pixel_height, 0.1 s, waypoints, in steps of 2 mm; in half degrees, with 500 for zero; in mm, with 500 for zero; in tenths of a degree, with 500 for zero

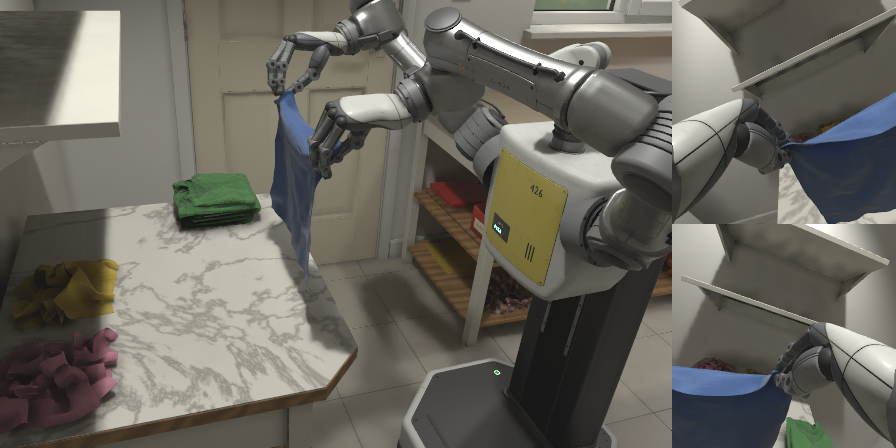R -77 311 1056, -41 81 -42, -86 -49 -11, 0, tips 18 45 133, 25 60 136, 6 62 136, -11 54 132. L -2 353 830, -46 89 5, 83 40 39, 0, tips 18 -46 133, 26 -57 136, 6 -56 135, -11 -51 132. Base. Camera 1457, 2 49 87, 100 -5 0

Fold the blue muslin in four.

R287100562498499497500t501515493i498489496m500493497r500501500 L326161552484501502500t501487494i497512495m501504498r500500500 B500500500
